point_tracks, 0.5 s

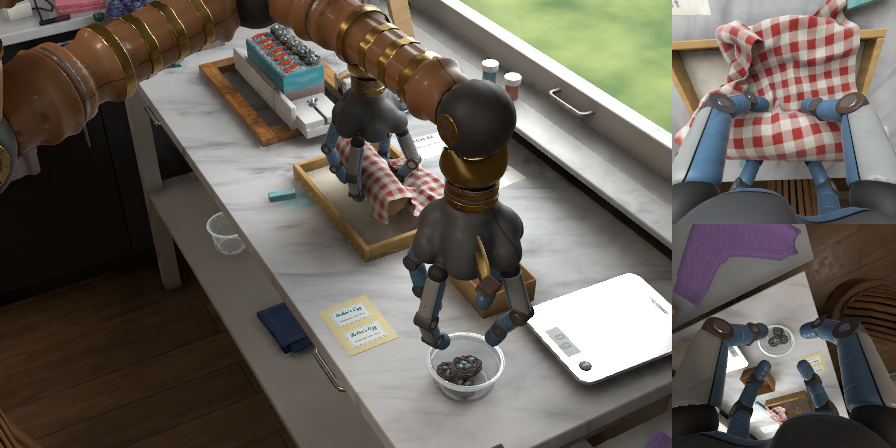R 157 114 1097, 4 79 61, -75 -38 54, 68, tips 0 -44 179, 44 0 179, 0 43 179, -44 0 179. L 61 -82 1585, 4 79 61, 93 20 -32, 72, tips 0 46 179, 45 3 179, -3 -46 179, -47 -4 180. Base. Camera 965, -4 -79 -61
0: (467.2, 239.4, 1.024)
1: (492.2, 331.3, 1.074)
2: (433.4, 300.1, 1.121)
3: (0.000, -0.044, 0.179)
4: (0.044, 0.000, 0.179)
5: (0.000, 0.043, 0.179)
6: (-0.044, 0.000, 0.179)
10: (368.4, 118.8, 1.512)
11: (394.0, 181.7, 1.571)
12: (345.4, 172.3, 1.600)
13: (0.000, 0.046, 0.179)
14: (0.045, 0.003, 0.179)
15: (-0.003, -0.046, 0.179)
16: (-0.047, -0.004, 0.180)
base: (0.000, 0.000, 0.000)

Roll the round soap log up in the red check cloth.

0: (467.2, 239.5, 1.024)
1: (492.0, 331.3, 1.074)
2: (433.5, 300.1, 1.121)
5: (0.000, 0.044, 0.179)
6: (-0.043, 0.000, 0.179)
10: (368.4, 117.9, 1.511)
11: (390.0, 180.0, 1.572)
12: (349.2, 172.2, 1.596)
13: (0.000, 0.043, 0.178)
14: (0.042, 0.000, 0.178)
15: (0.000, -0.042, 0.178)
16: (-0.043, 0.000, 0.179)
